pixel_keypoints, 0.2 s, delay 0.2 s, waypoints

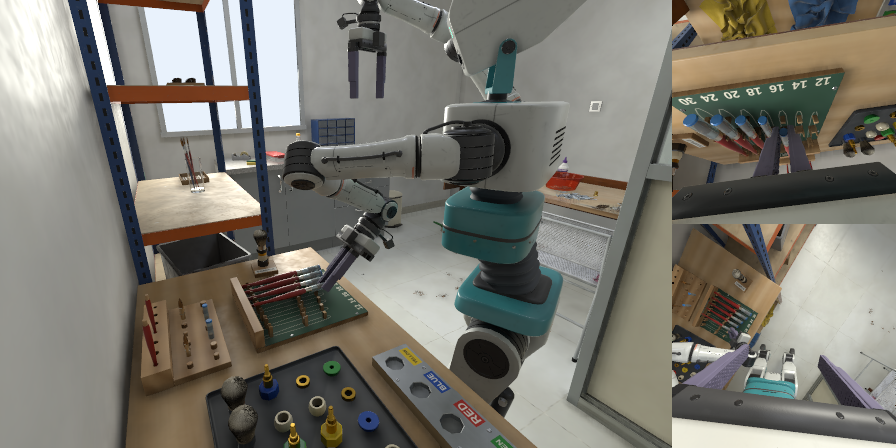R 94 -386 995, 2 94 34, 62 -28 73, 128. L -29 161 891, -61 79 -6, 47 29 -83, 14. Base. Camera 1316, -2 -94 -34

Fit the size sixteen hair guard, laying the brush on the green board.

R531238501 L515545506490600513487595500 B500500500
